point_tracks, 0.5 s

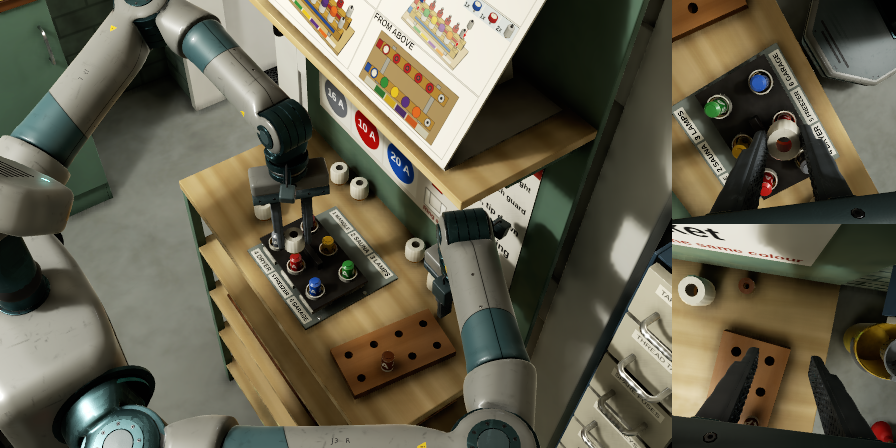R 205 170 1302, 8 60 80, 55 64 -54, 56. L -76 24 1383, 2 68 73, -98 16 -12, 37. Base. Camera 1202, -1 -64 -77
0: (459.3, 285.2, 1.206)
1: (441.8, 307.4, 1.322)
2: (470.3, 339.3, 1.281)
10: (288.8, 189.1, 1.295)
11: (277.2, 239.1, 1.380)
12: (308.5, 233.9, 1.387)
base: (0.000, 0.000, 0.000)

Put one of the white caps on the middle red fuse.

0: (459.2, 285.1, 1.206)
1: (441.7, 307.4, 1.322)
2: (470.3, 339.3, 1.281)
10: (289.8, 205.3, 1.327)
11: (281.1, 252.6, 1.412)
12: (306.4, 248.4, 1.418)
